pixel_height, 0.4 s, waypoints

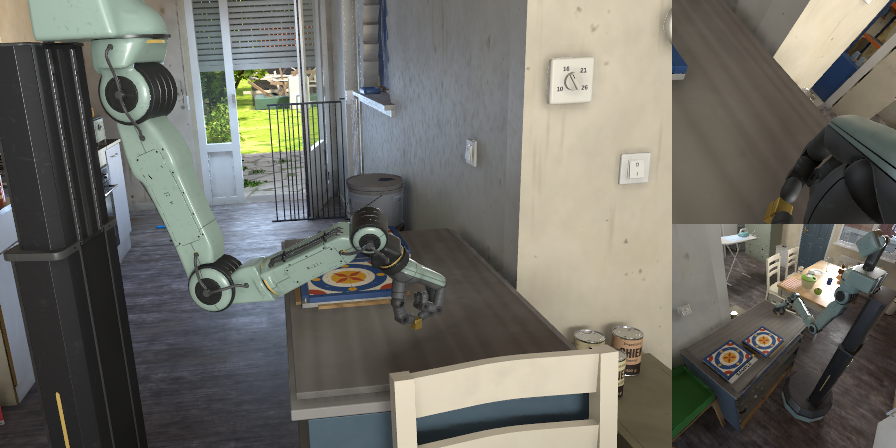R 147 559 1173, 0 100 0, 88 0 48, 2, tips 22 40 129, 24 70 131, 8 52 77, -14 50 69. Base. Camera 617, -1 27 96, 100 5 0

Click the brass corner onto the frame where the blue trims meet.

R380301080500460500498t504524486i505478486m500502500r500501499 B500500500
